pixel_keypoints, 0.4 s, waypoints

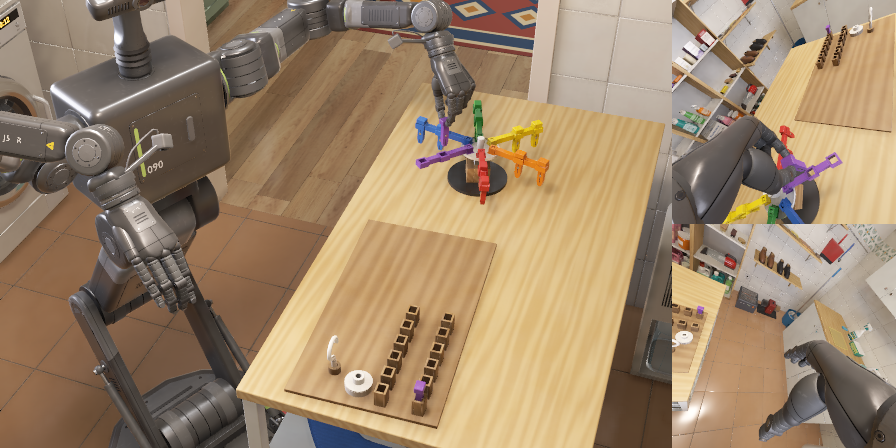R -260 84 1453, 3 78 63, 68 45 -58, 96, tips 15 -12 123, 21 106 124, 4 106 125, -13 107 122, -28 104 102. L 241 -230 2096, 1 79 62, -45 -55 70, 5, tips 15 -32 124, 16 -59 125, 7 -45 63, -10 -42 56, -22 -42 51. Base. Camera 1352, -3 -78 -63

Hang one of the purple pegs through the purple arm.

R317490500308555500351610500 L612274505606343504610349506t501489497i502512496m500500500r499500500l501501500 B500500500
